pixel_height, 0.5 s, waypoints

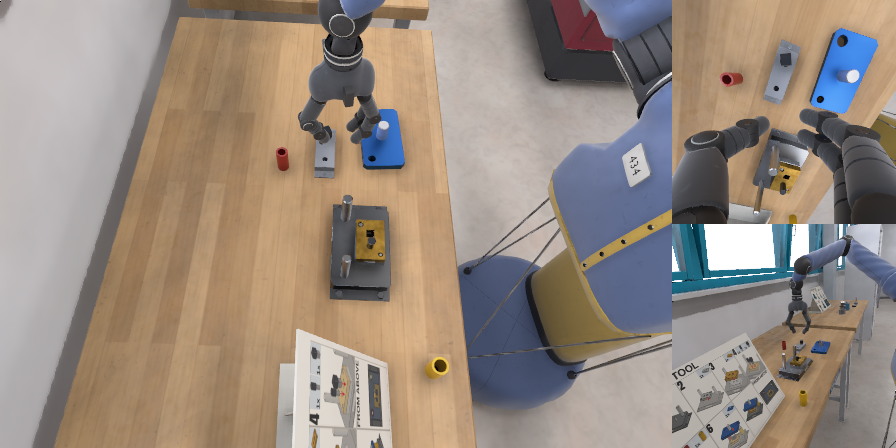R 32 654 535, 1 100 0, 97 -1 25, 38, tips 0 -31 176, 15 29 178, -15 29 178. Base. Camera 801, 4 89 46, 100 -4 0

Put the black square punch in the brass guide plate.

R326115096501484501501t500500500i500500500m500500500 B500500500
